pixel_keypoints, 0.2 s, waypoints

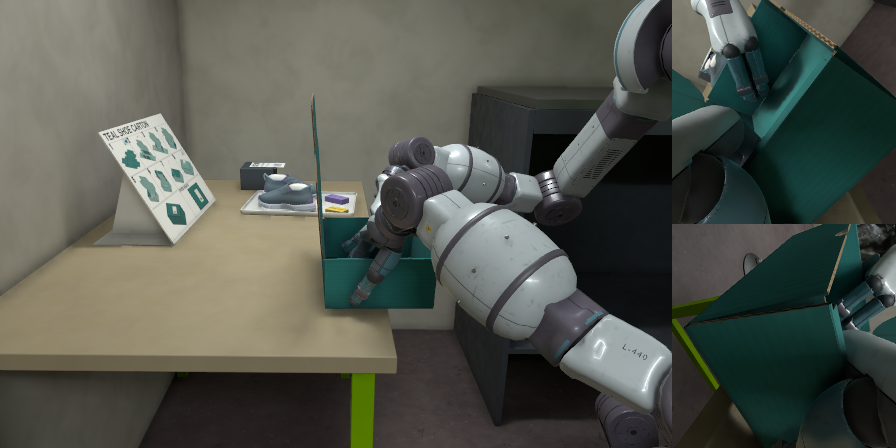R 38 51 1242, -67 69 27, -3 34 -94, 3, tips 21 46 153, 30 69 152, 6 69 153. L 38 121 1002, -43 86 27, 6 32 -94, 24, tips 21 -42 151, 30 -87 154, 6 -85 155. Base. Camera 1217, 1 -96 -29

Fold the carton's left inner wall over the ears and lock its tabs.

R552482503515536500515541505t505535484i499486494m501490496 L550517493519606508518595491t503488497i500511497m500512496 B500500500
